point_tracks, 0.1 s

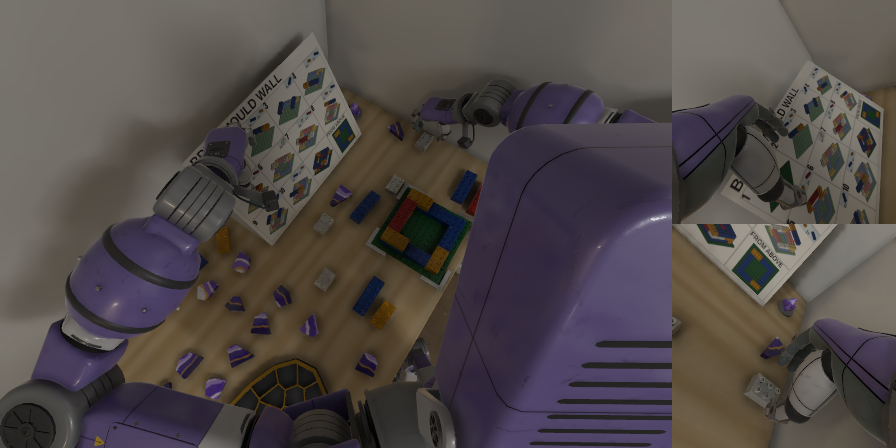R 252 -247 833, 14 21 97, -79 -56 24, 48, tips 15 16 124, 24 79 126, 6 79 125, -10 40 66. L -160 -109 569, 0 10 100, 10 99 -10, 71, tips 15 -4 124, 24 -90 125, 6 -90 126, -10 -40 66. Base. Camera 769, -2 -35 -94
0: (436.2, 105.4, 0.717)
1: (439.5, 137.4, 0.825)
2: (417.6, 124.9, 0.841)
3: (0.015, 0.016, 0.124)
4: (0.024, 0.079, 0.126)
5: (0.006, 0.079, 0.125)
6: (-0.010, 0.040, 0.066)
10: (224.9, 139.9, 0.449)
11: (249.5, 188.0, 0.564)
12: (246.1, 139.9, 0.573)
13: (0.015, -0.004, 0.124)
14: (0.024, -0.090, 0.125)
15: (0.006, -0.090, 0.126)
16: (-0.010, -0.040, 0.066)
base: (0.000, 0.000, 0.000)

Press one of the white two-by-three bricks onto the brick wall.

0: (433.9, 107.3, 0.742)
1: (438.0, 137.6, 0.850)
2: (416.6, 125.1, 0.867)
3: (0.015, 0.014, 0.124)
4: (0.023, 0.079, 0.126)
5: (0.006, 0.078, 0.125)
6: (-0.010, 0.040, 0.067)
10: (225.0, 139.9, 0.450)
11: (249.6, 188.1, 0.565)
12: (246.2, 140.0, 0.574)
15: (0.006, -0.091, 0.126)
16: (-0.010, -0.041, 0.065)
